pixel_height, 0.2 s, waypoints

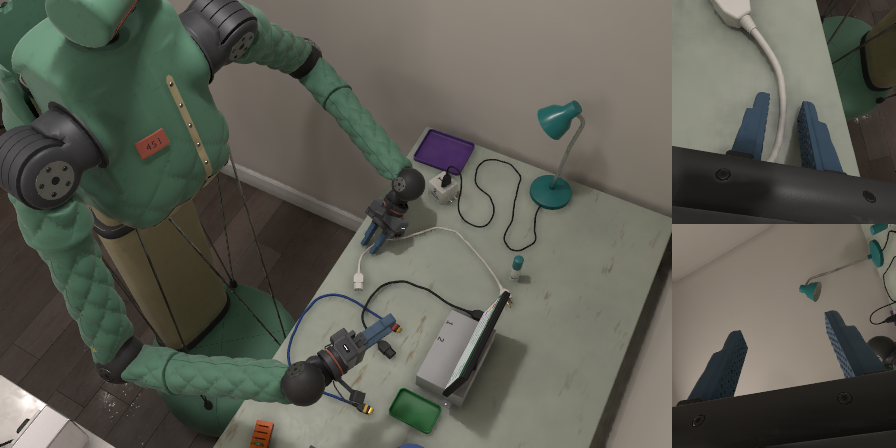R 31 1340 674, 82 -4 57, -10 97 20, 69. L 1 1646 1072, -51 76 -40, -61 0 79, 26. Camera 1663, -5 82 57, 100 6 0

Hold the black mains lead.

R386325323498501501500 L369244023500500500500
